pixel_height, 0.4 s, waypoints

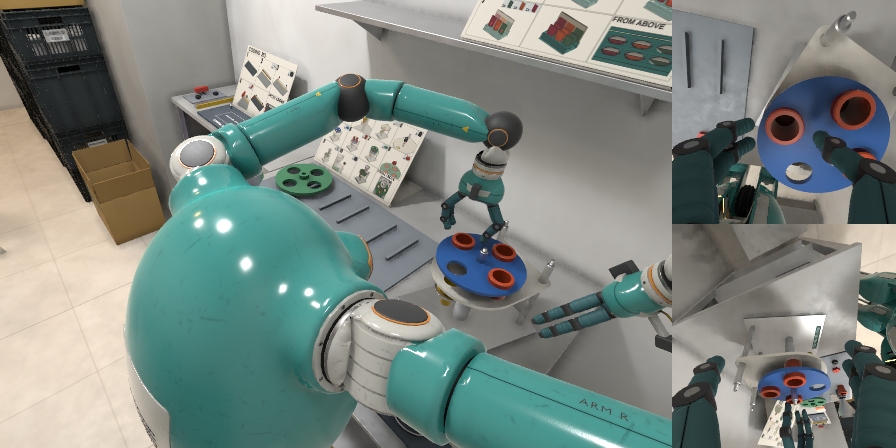R 432 496 405, -17 90 40, -93 -1 -37, 126, tips 0 -75 146, 12 74 147, -12 74 147. L 314 513 647, -1 100 1, 75 1 -66, 63, tips 0 41 145, 12 -40 146, -12 -39 146. Base. Camera 748, 3 62 79, 100 -4 0

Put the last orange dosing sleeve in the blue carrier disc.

R576313252500501500500t500500500i500499500m500500500 L432213246500484500503t500502500i500498500m500498500 B500499500
